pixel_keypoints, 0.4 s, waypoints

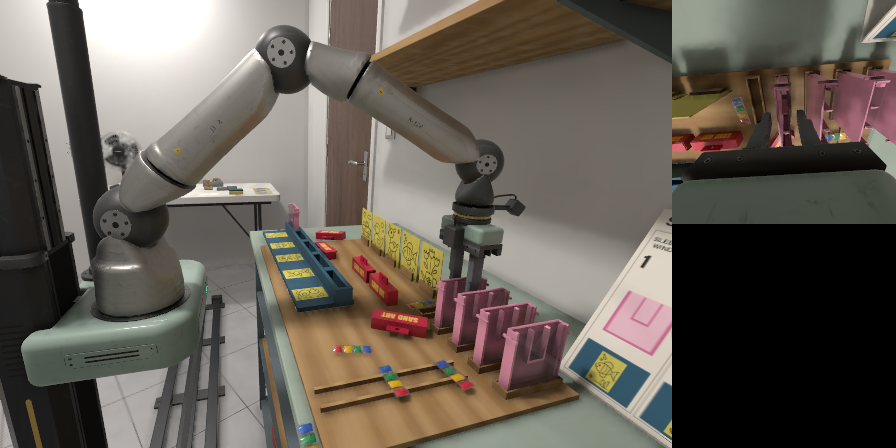R 237 111 634, -3 97 26, 31 25 -92, 36. Base. Camera 364, 3 -97 -26

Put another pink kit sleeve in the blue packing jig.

R634491498621578478630588518 B500500500
